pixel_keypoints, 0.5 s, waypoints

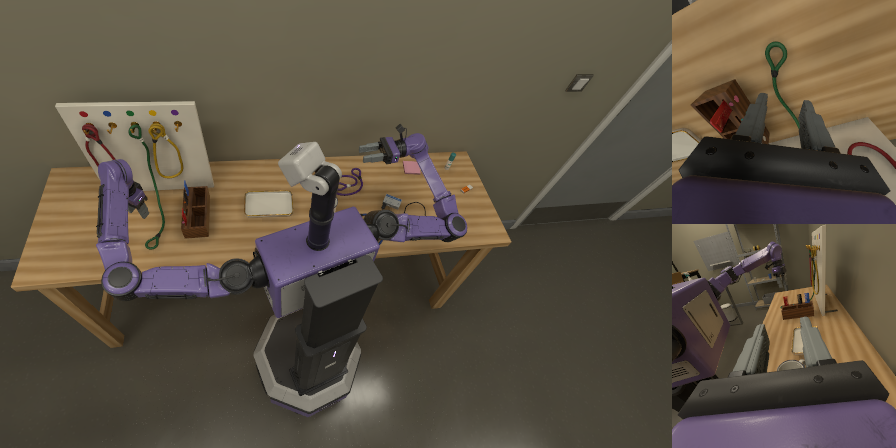R 105 -259 1393, -97 18 -18, -25 -81 53, 42. L -683 -45 1301, -12 51 85, -92 -38 10, 42. Base. Camera 1283, 11 -57 -82

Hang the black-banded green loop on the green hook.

R557387500 L297468542299499529317498541 B500500500
